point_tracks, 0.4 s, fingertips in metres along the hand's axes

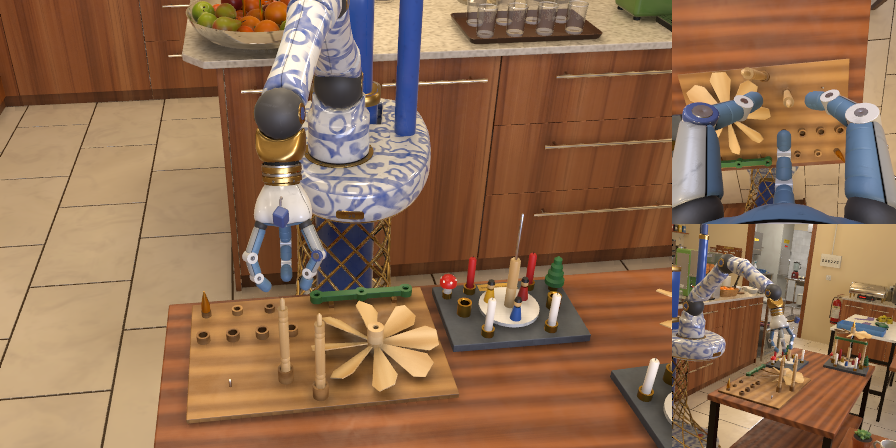R -77 84 1156, 2 98 21, -88 -8 46, 51, tips 0 -34 146, 29 17 146, -29 17 146. Base. Camera 901, 0 -84 -53
0: (281.9, 200.6, 1.131)
1: (304.7, 280.3, 1.140)
2: (265.1, 275.0, 1.173)
3 thumb: (0.000, -0.034, 0.146)
4 index: (0.029, 0.017, 0.146)
5 middle: (-0.029, 0.017, 0.146)
base: (0.000, 0.000, 0.000)

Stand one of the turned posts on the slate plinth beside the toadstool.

0: (277.7, 203.7, 1.131)
1: (299.6, 283.7, 1.138)
2: (260.5, 278.0, 1.172)
